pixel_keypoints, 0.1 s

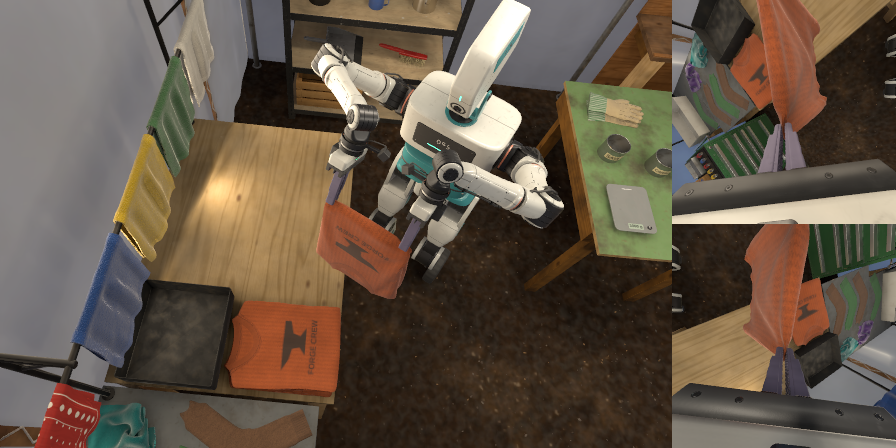R -10 -71 1239, -29 71 64, -49 46 -74, 6. L 184 54 1188, -27 72 64, 49 -47 74, 6. Base. Camera 2304, 6 -45 -89

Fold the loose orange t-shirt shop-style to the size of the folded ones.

R508409500497459497494462502 L587479500570526497567531502 B500500569
